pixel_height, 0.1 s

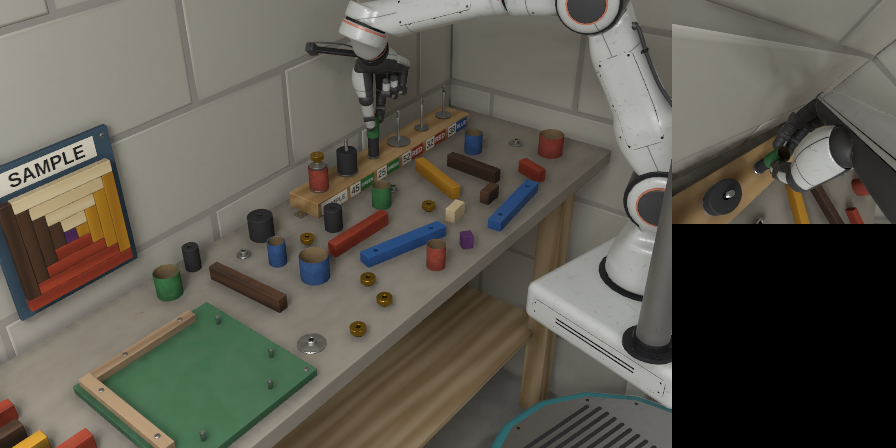R 43 700 1524, 1 100 2, 21 -2 98, 18, tips 22 47 176, 34 87 178, 9 86 178, -14 61 79, -31 59 72. Base. Camera 832, -3 54 84, 100 5 0

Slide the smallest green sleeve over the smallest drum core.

R372119126500500500485t501519494i498491497m500490496r500500500l501500500
